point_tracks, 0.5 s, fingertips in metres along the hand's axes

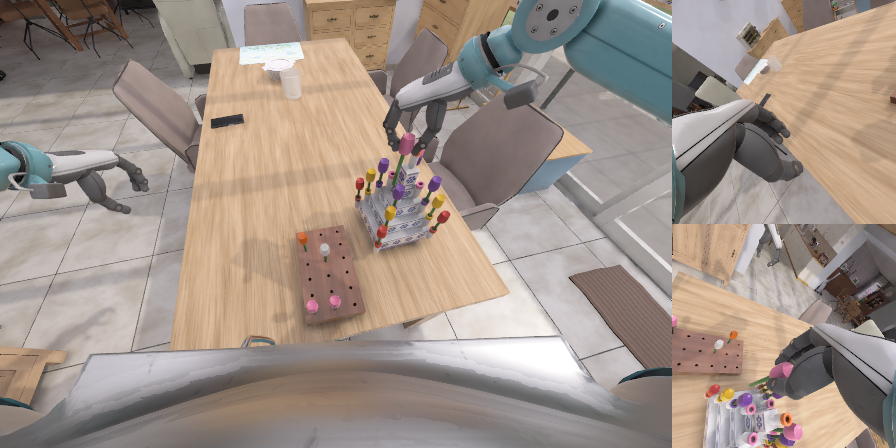R 132 -148 420, 1 55 84, -92 -33 22, 20, tips 16 29 125, 22 64 125, 5 64 126. L -414 -55 455, 0 54 84, -7 84 -54, 41, tips 15 -19 124, 21 -75 126, 4 -75 125. Base. Head -2 57. Camera 671, 0 -54 -84
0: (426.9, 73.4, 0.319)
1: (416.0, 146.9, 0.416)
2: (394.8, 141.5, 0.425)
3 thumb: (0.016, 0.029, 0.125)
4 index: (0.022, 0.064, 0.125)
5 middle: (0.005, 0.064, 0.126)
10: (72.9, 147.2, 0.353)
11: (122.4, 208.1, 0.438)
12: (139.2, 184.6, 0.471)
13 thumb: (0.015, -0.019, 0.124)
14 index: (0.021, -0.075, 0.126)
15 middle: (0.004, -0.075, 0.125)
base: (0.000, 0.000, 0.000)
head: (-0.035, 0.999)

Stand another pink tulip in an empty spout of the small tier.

0: (437.3, 81.1, 0.356)
1: (421.7, 146.0, 0.454)
2: (409.4, 142.9, 0.460)
3 thumb: (0.017, 0.043, 0.121)
4 index: (0.021, 0.058, 0.123)
5 middle: (0.005, 0.058, 0.123)
10: (73.0, 147.2, 0.354)
11: (122.3, 208.2, 0.438)
12: (139.3, 184.6, 0.471)
14 index: (0.021, -0.076, 0.126)
15 middle: (0.004, -0.076, 0.125)
